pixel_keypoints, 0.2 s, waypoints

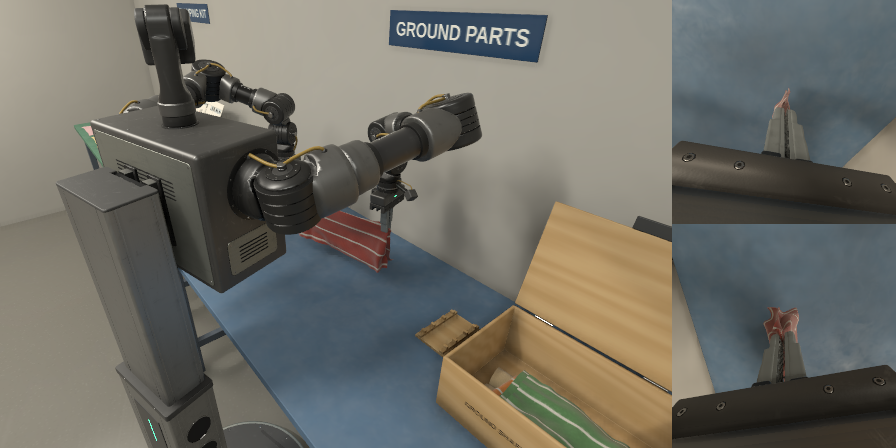R 145 9 1186, 1 87 49, -61 39 -68, 4. L -166 -109 1400, 2 87 49, 62 -40 68, 2. Base. Camera 803, -1 -87 -49

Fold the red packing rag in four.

R551447500552500502545506497 L448402500452451498450452503 B500500500
